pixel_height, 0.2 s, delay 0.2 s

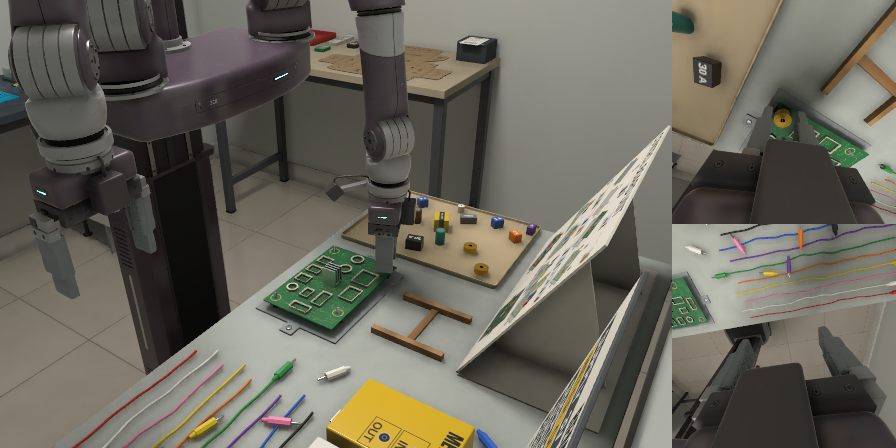R -264 362 560, 0 100 1, -57 1 -82, 94. L 74 564 863, 0 100 0, -21 0 -98, 33. Base. Camera 606, -1 50 87, 100 2 0

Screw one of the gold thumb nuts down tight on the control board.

L385258042500388500500 B500500500
